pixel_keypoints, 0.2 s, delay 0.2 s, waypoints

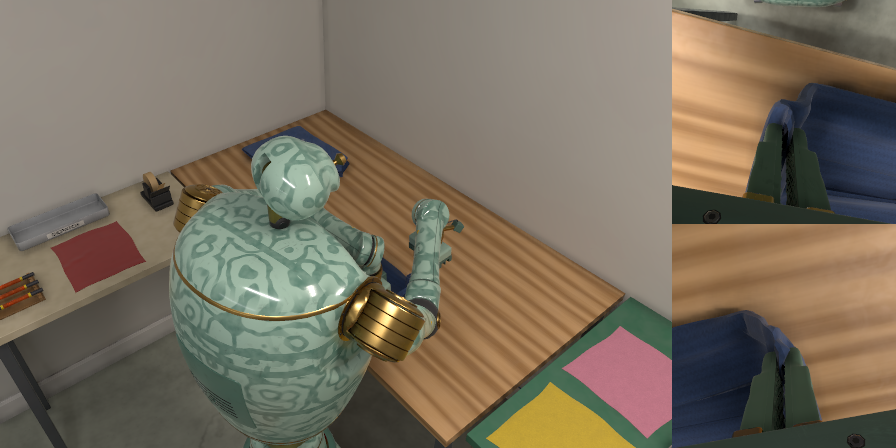R 254 134 1592, 10 75 65, 62 47 -63, 4. L 89 218 1493, 9 75 65, -63 -46 63, 6. Base. Camera 1245, -2 -77 -64

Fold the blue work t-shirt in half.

R585501500583549499586553502 L523553500524601499528606502 B500500501
